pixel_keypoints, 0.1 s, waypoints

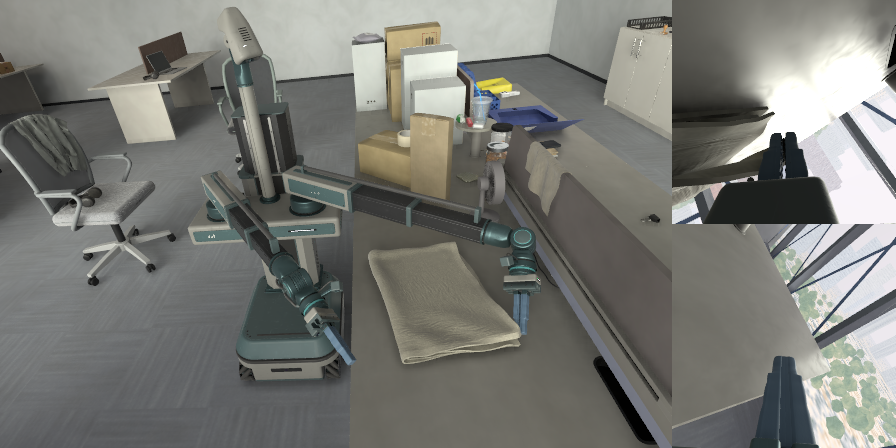R 31 306 918, 54 63 -55, -55 -23 -80, 0. L 458 261 1003, -21 89 -40, 71 -14 -69, 3. Camera 848, -10 -84 -53

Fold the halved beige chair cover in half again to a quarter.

R485639500516698503509699497 L683588499686656502680657498
